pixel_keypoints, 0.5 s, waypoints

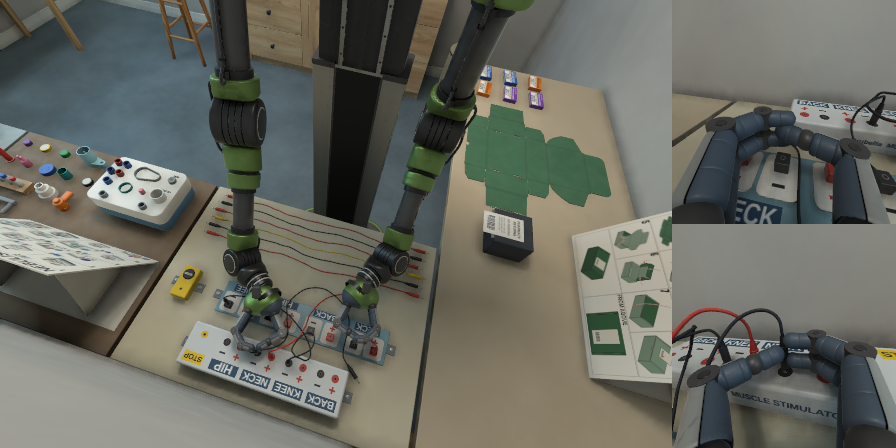R -179 284 682, -3 84 -55, -100 -7 -5, 0, tips 0 -9 126, 12 8 131, -12 9 130. L 46 274 703, -12 86 -50, -99 -12 4, 0, tips 0 1 124, 12 2 128, -12 2 128. Base. Camera 810, 6 -52 -85

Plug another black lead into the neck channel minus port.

R427612500427691501410690499t500490504i500509500m500508500 L524602500513677500525679500t500487489i500512491m500512491 B500500500
